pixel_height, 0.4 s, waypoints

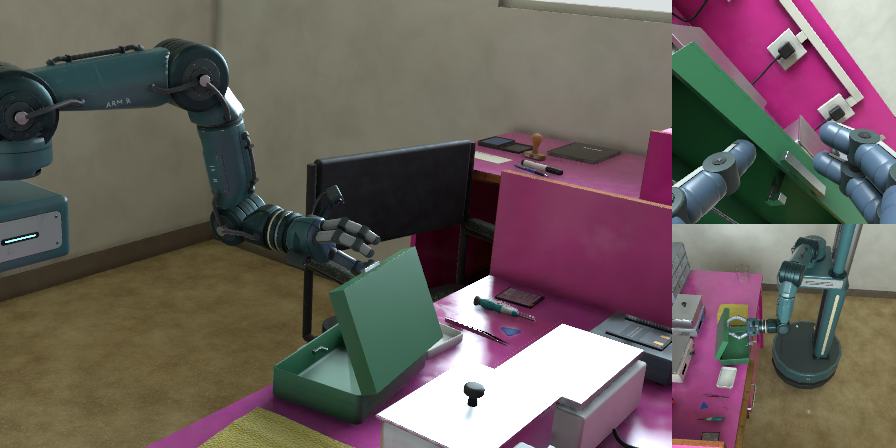R 70 394 1087, 84 2 -54, -32 -79 -52, 33, tips 0 -23 122, 10 26 123, -10 23 123. Camera 571, 2 31 95, 100 -5 0

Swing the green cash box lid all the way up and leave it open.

R395251187469489536505t500495501i500499500m500502500
